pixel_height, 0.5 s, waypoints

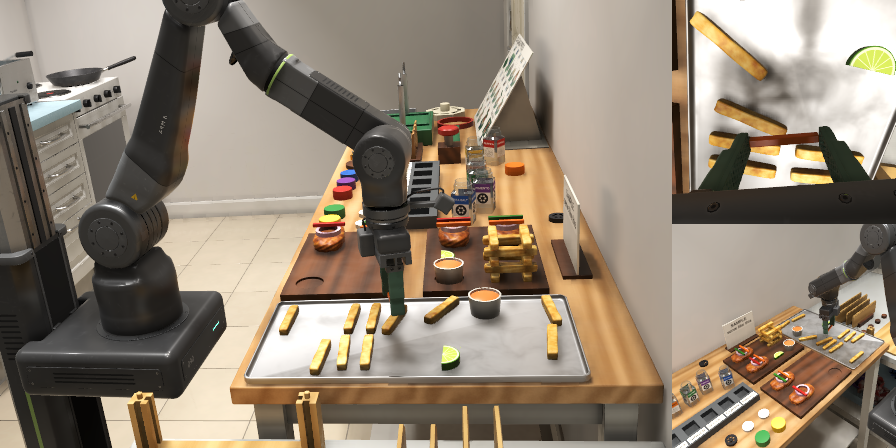R 39 511 1060, 0 100 -1, 11 -1 -99, 64. Base. Camera 580, -3 34 94, 100 9 0

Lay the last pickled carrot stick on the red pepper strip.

R355246089500430500499 B500500500
